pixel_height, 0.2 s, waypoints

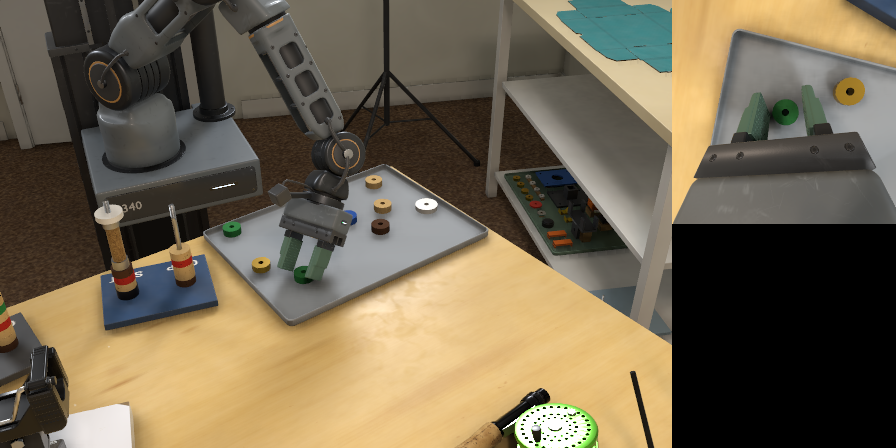R -85 700 951, -34 76 -55, -85 0 53, 42. Base. Camera 729, -2 55 84, 100 4 0

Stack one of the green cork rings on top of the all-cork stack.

R300267027500499500494 B500500500
